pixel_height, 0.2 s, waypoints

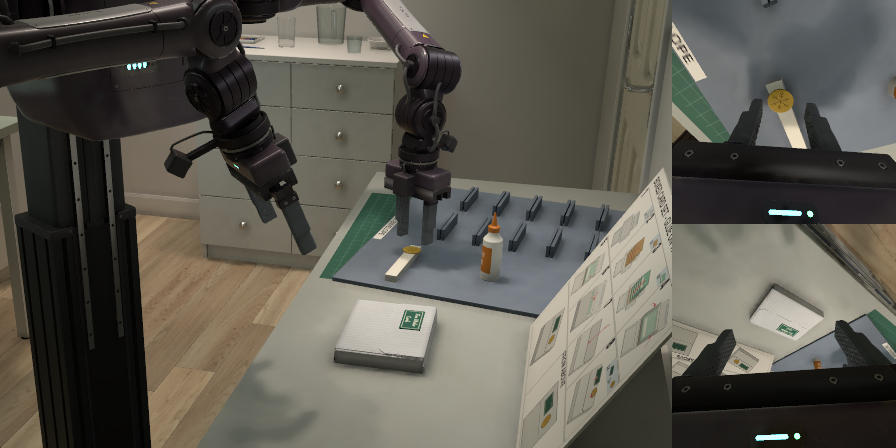R -58 397 1034, 35 92 18, -46 0 89, 110. L 145 546 1401, 0 100 0, 69 0 -73, 46. Base. Camera 600, 1 36 93, 100 -2 0

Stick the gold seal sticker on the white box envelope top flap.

R284226203 L414232054500499500500 B500500500
